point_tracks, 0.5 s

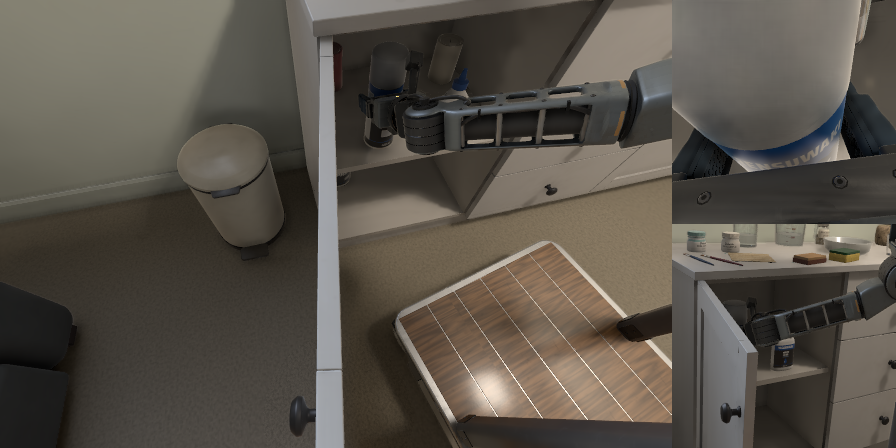R 100 -279 681, -21 -55 81, 97 -21 12, 76. Camera 554, -1 -52 -85
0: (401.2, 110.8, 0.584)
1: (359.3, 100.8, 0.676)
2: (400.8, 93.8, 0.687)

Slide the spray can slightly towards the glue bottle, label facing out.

0: (391.6, 119.4, 0.591)
1: (362.1, 104.6, 0.690)
2: (402.4, 103.5, 0.690)
